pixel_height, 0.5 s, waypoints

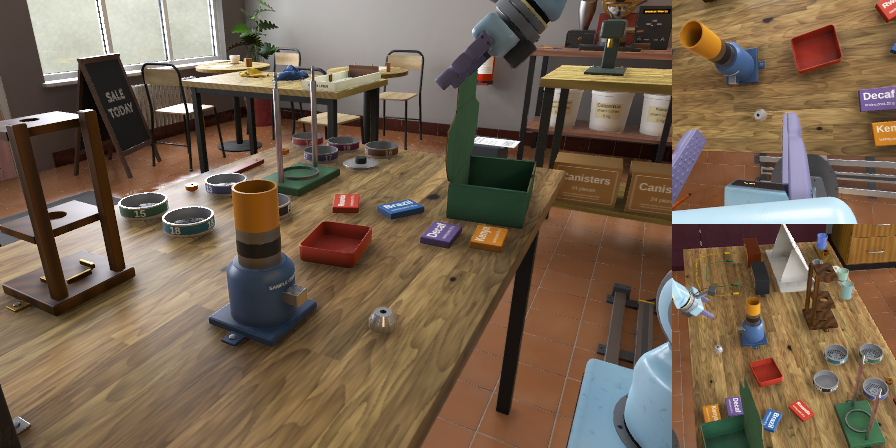R 163 88 710, -67 72 19, 38 11 92, 72. Camera 401, 0 39 92, 100 1 0

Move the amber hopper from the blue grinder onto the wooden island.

R432085305502490500500
